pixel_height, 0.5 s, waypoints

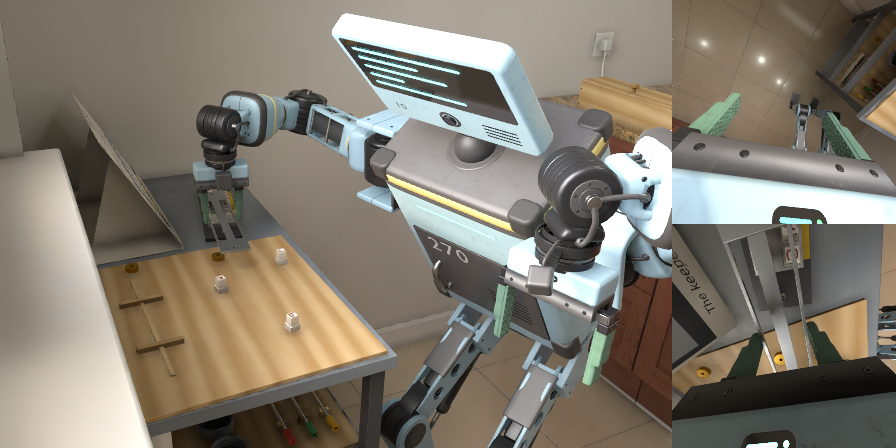R -228 624 1325, -1 100 -1, 95 1 32, 59. L 264 468 653, 0 100 0, -68 0 74, 110. Base. Camera 697, 1 43 90, 100 -3 0

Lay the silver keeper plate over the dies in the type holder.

R219190073501507500490 L544347229500500500500 B500500500
